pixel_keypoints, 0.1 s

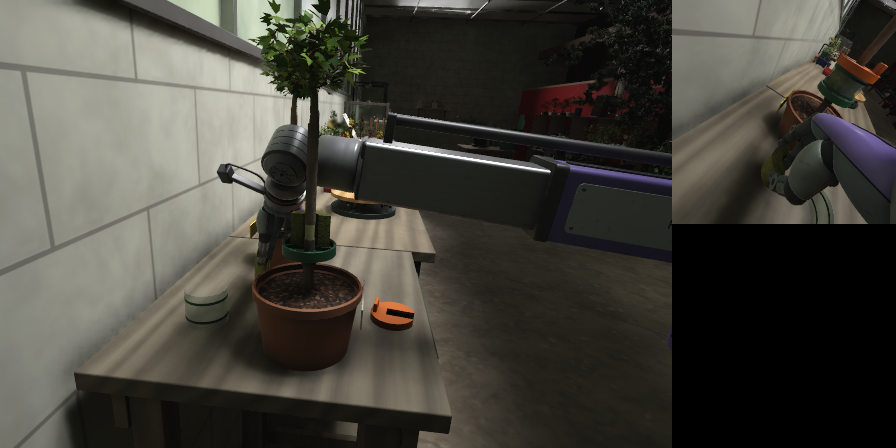R -130 53 704, -27 92 28, 1 -29 96, 23, tips 16 27 122, 24 80 123, 6 51 123, -8 29 67, -17 31 58. Base. Camera 1180, 5 -96 -29

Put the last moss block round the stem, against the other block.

R447444499430543503431535484t499507498i500499500m500495497r500500498l500500501 B500500500
